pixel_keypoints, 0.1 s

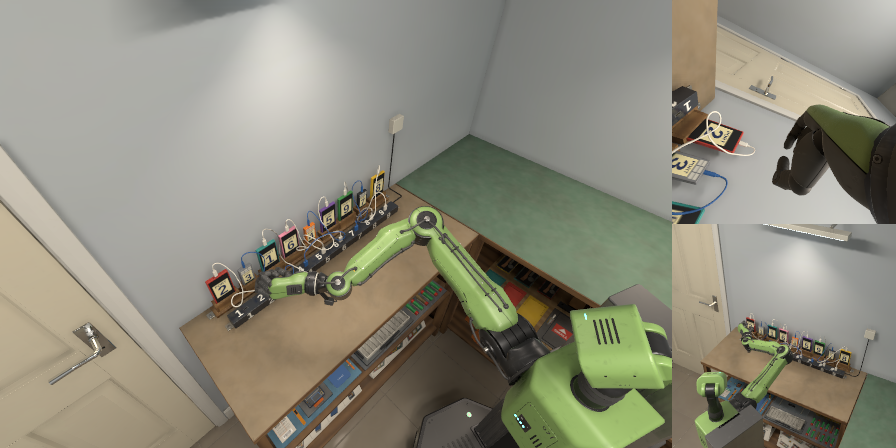R -203 141 983, -70 -39 60, -71 39 -59, 6, tips 17 32 105, 18 62 107, 6 44 74, -10 40 66. Base. Camera 1041, -3 -70 -72

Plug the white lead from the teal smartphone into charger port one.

R452595510425576508420579511t500500501i500500501m500500501r500500501 B500500500
